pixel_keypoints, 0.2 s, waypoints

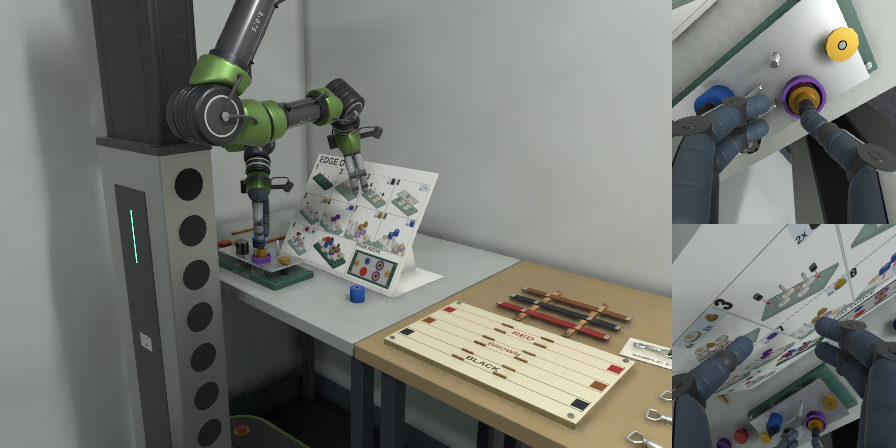R 52 -103 1341, 22 86 46, 14 44 -89, 51, tips 0 -35 145, 12 33 146, -12 33 147. L -186 21 1350, 1 96 27, 6 27 -96, 25, tips 0 23 147, 12 -20 147, -12 -20 147. Base. Camera 500, -1 -96 -28

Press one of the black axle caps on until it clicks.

R510368500518427502522445497t500500500i500500500m500499500 L422438499424513497425505502t500499499i500500500m500500500 B500500500
